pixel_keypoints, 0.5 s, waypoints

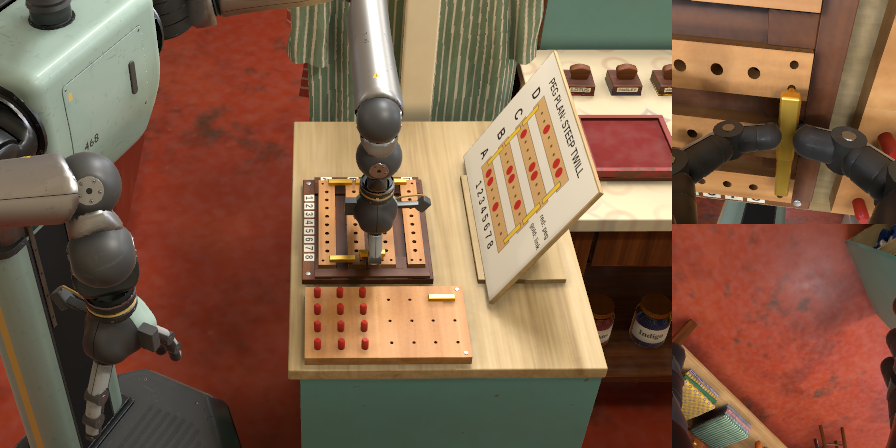R -265 205 1284, -1 74 68, 44 -60 67, 126, tips 0 -75 145, 23 74 147, 0 74 147, -23 74 147. L 66 49 1829, -2 69 72, 2 72 -69, 6, tips 0 14 129, 23 -87 140, 0 -9 131, -23 -90 139. Base. Camera 1300, 1 -74 -67

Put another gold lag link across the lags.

R280644500t500500500i500500500m500500500r500500500 L538473502536548503535536501t500497499i500500500m500504498r500496496 B500500500
